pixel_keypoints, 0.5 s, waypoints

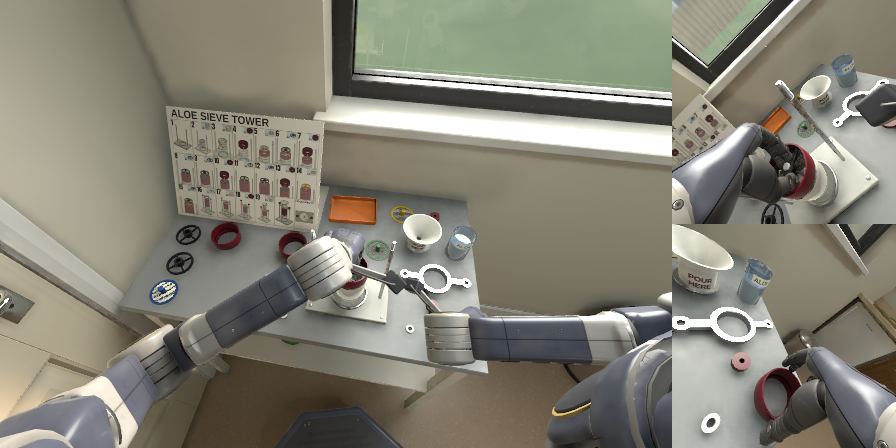R 255 240 643, 0 62 78, 87 -39 31, 92, tips 15 -6 125, 24 101 125, 7 100 125, -10 40 66, -21 39 59. L 29 92 624, 1 57 82, -30 78 -54, 14, tips 15 -32 124, 24 -62 126, 6 -61 124, -10 -43 56, -22 -42 51. Base. Head -5 52. Camera 683, 0 -62 -78

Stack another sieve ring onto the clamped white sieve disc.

R637632503601680507631649497t500510500i500487500m500488500r500500500l500500500 L515519504511573506515556501t500501500i500499500m500499500r500500500l501502501 B500500500
